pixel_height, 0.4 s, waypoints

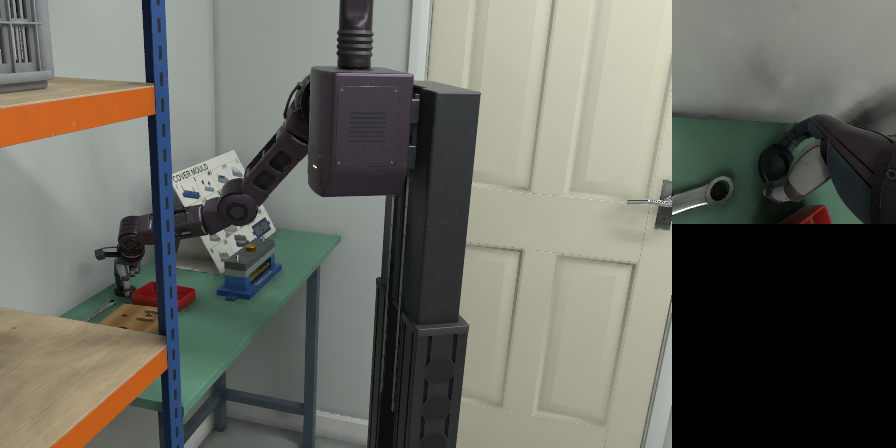R -511 648 1488, 0 100 0, -48 0 88, 46, tips 12 9 105, 20 66 105, 5 67 105, -8 34 50, -18 34 45. Base. Camera 663, 1 30 96, 100 -4 0

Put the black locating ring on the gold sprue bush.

R126273055500489500485t501514498i500493499m500493499r500501498l500501499 B500500500
